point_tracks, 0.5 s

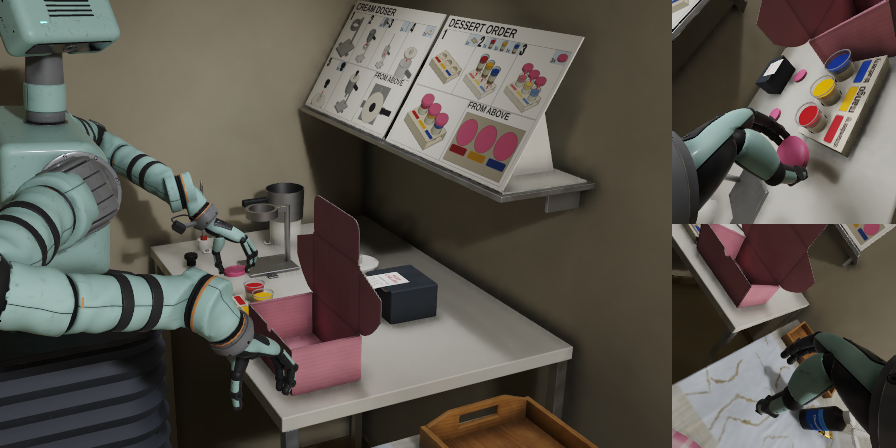R -109 244 1216, -1 95 33, 78 -20 60, 64, tips 12 1 105, 18 77 105, 3 77 105. L -218 95 1831, 7 94 33, -100 8 1, 43, tips 13 -11 104, 18 -66 105, 3 -66 105. Base. Camera 765, 1 -94 -33
0: (257.5, 316.7, 1.177)
1: (234.7, 402.2, 1.191)
2: (283.2, 383.5, 1.241)
3: (0.012, 0.001, 0.105)
4: (0.018, 0.077, 0.105)
5: (0.003, 0.077, 0.105)
10: (227.7, 214.7, 1.792)
11: (219.6, 268.2, 1.831)
12: (248.5, 266.0, 1.831)
13: (0.013, -0.011, 0.104)
14: (0.018, -0.066, 0.105)
15: (0.003, -0.066, 0.105)
base: (0.000, 0.000, 0.000)

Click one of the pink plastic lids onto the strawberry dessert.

0: (257.6, 316.8, 1.177)
1: (234.8, 402.3, 1.191)
2: (283.1, 383.6, 1.241)
3: (0.013, 0.001, 0.104)
10: (242.0, 218.2, 1.748)
11: (240.5, 272.9, 1.788)
12: (262.7, 271.0, 1.781)
13: (0.015, -0.034, 0.099)
14: (0.017, -0.049, 0.102)
15: (0.004, -0.057, 0.103)
